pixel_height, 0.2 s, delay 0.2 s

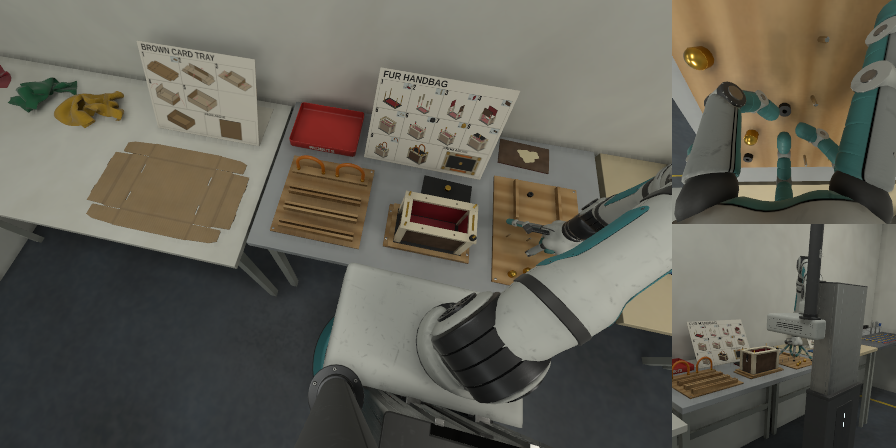R 628 908 300, 0 100 0, 92 0 38, 28, tips 0 -22 132, 113 -36 129, 13 18 132, -13 18 132, -113 -37 129. Base. Camera 938, 0 92 39, 100 0 0

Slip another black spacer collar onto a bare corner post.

R532252000500500500499i500500500m500500500r500500500l500500500
